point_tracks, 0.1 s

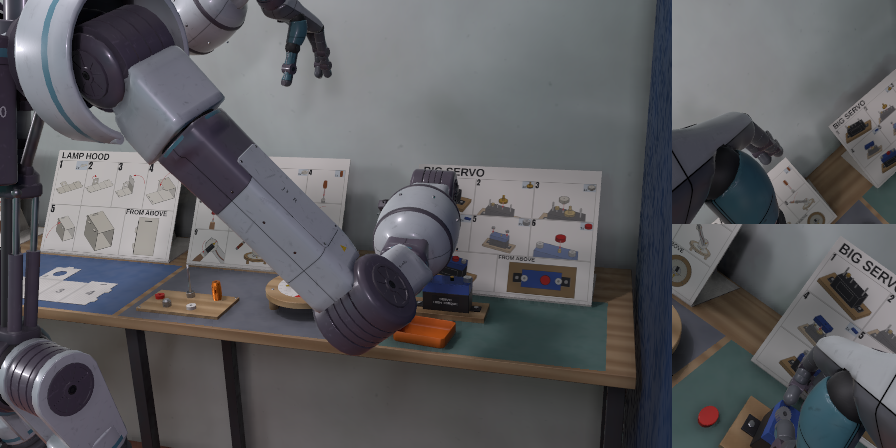R 203 111 1649, 3 95 30, 26 -30 92, 9, tips 24 38 133, 26 79 135, 9 54 91. L -64 -319 1624, 5 95 31, -52 28 -80, 119, tips 21 14 152, 30 -130 154, 6 -130 154. Base. Camera 704, -5 -95 -31
0: (429.5, 221.4, 1.613)
1: (428.0, 276.8, 1.636)
2: (429.9, 272.0, 1.662)
3: (0.024, 0.038, 0.133)
4: (0.026, 0.079, 0.135)
5: (0.009, 0.054, 0.091)
10: (301.7, 14.6, 1.587)
11: (286.4, 77.2, 1.568)
12: (322.7, 69.0, 1.680)
13: (0.021, 0.014, 0.152)
14: (0.030, -0.130, 0.154)
15: (0.006, -0.130, 0.154)
base: (0.000, 0.000, 0.000)

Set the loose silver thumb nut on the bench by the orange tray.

0: (428.9, 221.5, 1.612)
1: (425.4, 276.4, 1.638)
2: (432.9, 272.3, 1.659)
5: (0.009, 0.054, 0.093)
10: (301.9, 14.6, 1.587)
11: (286.5, 77.1, 1.568)
12: (322.8, 68.8, 1.680)
